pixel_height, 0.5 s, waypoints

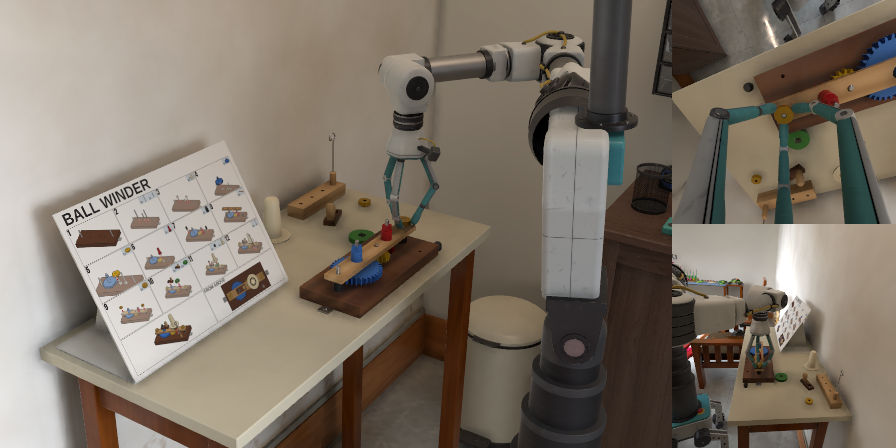R 147 792 1702, 0 100 0, -100 0 -10, 27, tips 0 -20 200, 17 10 200, -18 10 200. Base. Camera 869, 0 43 90, 100 -1 0

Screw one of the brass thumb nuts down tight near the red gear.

R403218078500508500481t500523492i474484488m527486489 B500500500
